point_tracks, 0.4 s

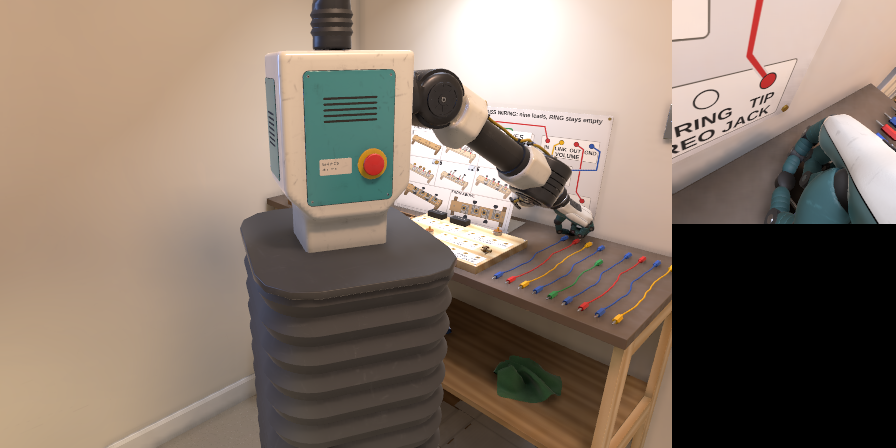R 689 36 1342, 11 80 59, 95 9 -30, 5, tips 18 32 106, 18 61 108, 7 44 67, -9 41 60, -21 40 54. Base. Camera 510, -2 -94 -35
0: (578.9, 201.6, 1.270)
1: (565.9, 235.0, 1.345)
2: (575.4, 235.8, 1.338)
3: (0.018, 0.032, 0.106)
4: (0.018, 0.061, 0.108)
5: (0.007, 0.044, 0.067)
6: (-0.009, 0.041, 0.060)
7: (-0.021, 0.040, 0.054)
base: (0.000, 0.000, 0.000)

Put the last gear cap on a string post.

0: (562.1, 198.9, 1.232)
1: (553.5, 231.4, 1.312)
2: (561.8, 232.0, 1.304)
3: (0.018, 0.034, 0.105)
4: (0.019, 0.056, 0.106)
5: (0.007, 0.044, 0.065)
6: (-0.010, 0.042, 0.059)
7: (-0.021, 0.041, 0.053)
